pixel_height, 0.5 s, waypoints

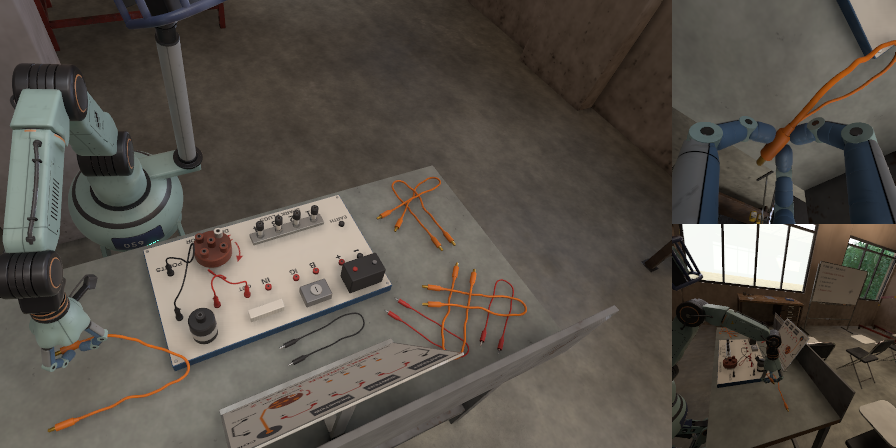R -418 903 347, -2 100 -9, 68 -5 -73, 15, tips 0 -18 132, 13 7 131, -12 7 131. Base. Camera 1047, 8 79 61, 99 -10 0

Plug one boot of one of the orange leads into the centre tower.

R072289235497434509486t500510494i492491494m506494496 B500500500
